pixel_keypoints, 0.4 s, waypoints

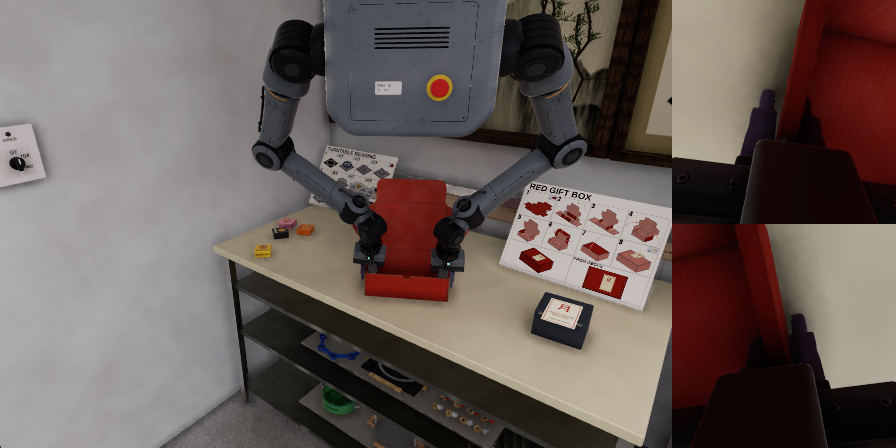R 342 179 1386, 12 74 66, 98 2 -20, 15. L 102 162 1431, -1 72 70, 99 12 -11, 18. Base. Camera 1533, -2 -92 -39

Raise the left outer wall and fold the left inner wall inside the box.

R610544500605584499613585501 L535537499534575501526573499 B500500500
